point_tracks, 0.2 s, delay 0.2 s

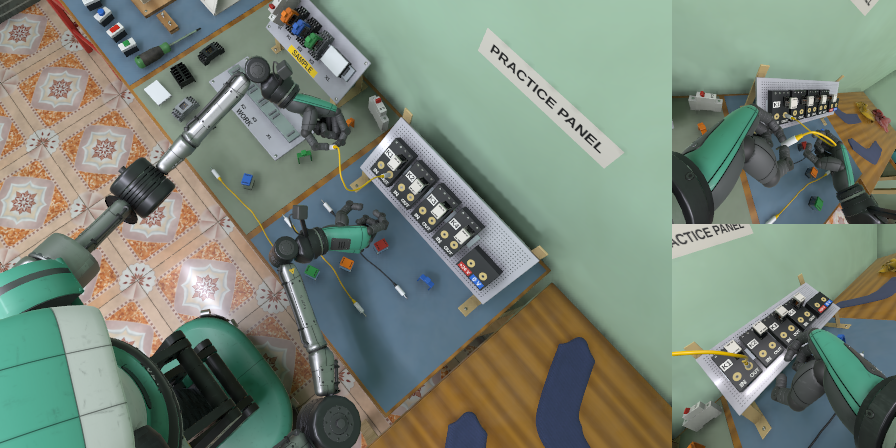R 73 -36 1052, 42 -62 66, 90 36 -24, 11, tips 18 28 106, 18 66 108, 6 43 74, -10 40 66, -21 39 59. L -7 -152 1012, 25 95 19, -89 31 -34, 0, tips 17 -35 105, 19 -55 109, 7 -45 63, -10 -43 56, -22 -42 51. Base. Camera 1125, 0 -30 -95
0: (346.1, 242.0, 0.973)
1: (362.0, 204.1, 1.056)
2: (375.3, 209.2, 1.049)
3: (0.018, 0.028, 0.106)
4: (0.018, 0.066, 0.108)
5: (0.006, 0.043, 0.074)
6: (-0.010, 0.040, 0.066)
7: (-0.021, 0.039, 0.059)
10: (316.5, 93.4, 0.990)
11: (327.2, 151.8, 1.009)
12: (335.7, 149.4, 1.016)
13: (0.017, -0.035, 0.105)
14: (0.019, -0.055, 0.109)
15: (0.007, -0.045, 0.063)
16: (-0.010, -0.043, 0.056)
17: (-0.022, -0.042, 0.051)
base: (0.000, 0.000, 0.000)

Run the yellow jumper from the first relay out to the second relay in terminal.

0: (344.3, 248.0, 0.947)
1: (349.7, 212.1, 1.043)
2: (363.3, 217.7, 1.043)
7: (-0.021, 0.039, 0.058)
10: (301.8, 126.9, 1.011)
11: (319.6, 181.8, 1.027)
12: (327.4, 178.3, 1.035)
13: (0.018, -0.041, 0.103)
14: (0.020, -0.048, 0.105)
16: (-0.010, -0.044, 0.056)
17: (-0.021, -0.041, 0.052)
